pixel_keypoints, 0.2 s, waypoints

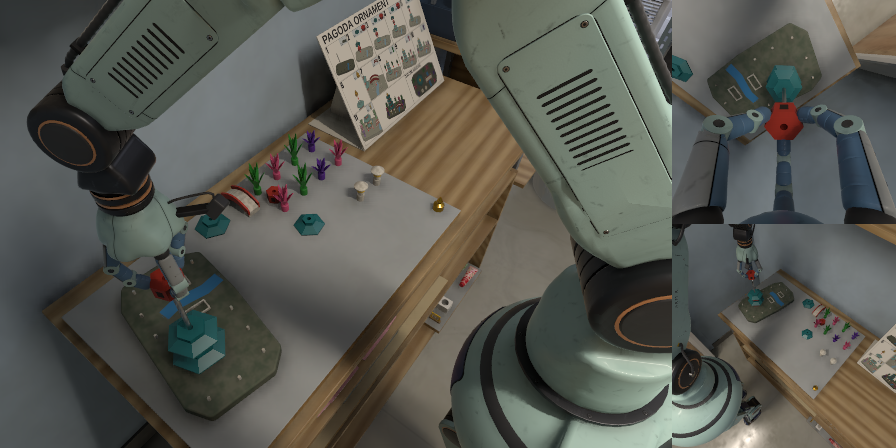R -226 70 604, 0 66 75, -30 72 -63, 36, tips 0 -25 147, 22 13 146, -23 13 147. Base. Camera 1516, 0 -66 -75

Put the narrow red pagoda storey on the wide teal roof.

R304490505339562497324598514t500506498i494497498m507495497 B500500500
